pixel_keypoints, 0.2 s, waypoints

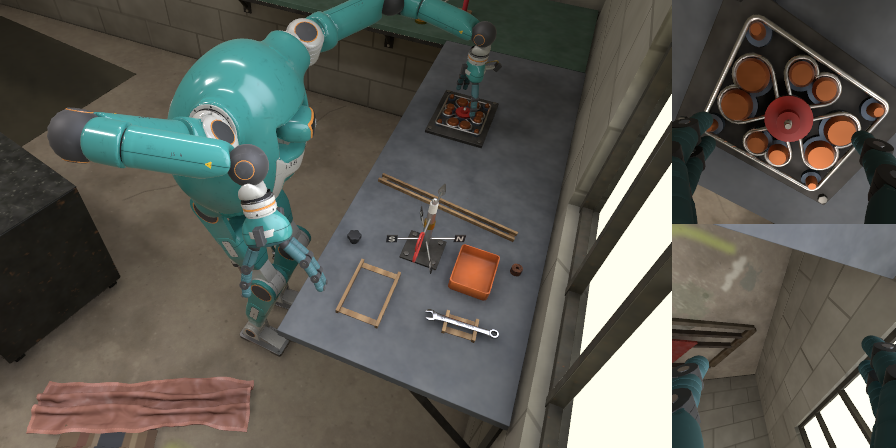R -99 114 962, 22 91 34, 96 -14 -24, 126, tips 0 -75 146, 12 74 147, -12 74 147. L 429 -409 1693, 0 61 79, 9 79 -61, 120, tips 0 69 147, 12 -69 148, -12 -68 148. Base. Camera 1075, 2 -66 -75

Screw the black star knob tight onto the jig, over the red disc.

Ri500500500m500500500 L637266500635335498624291502t500506498i500496499m500495499
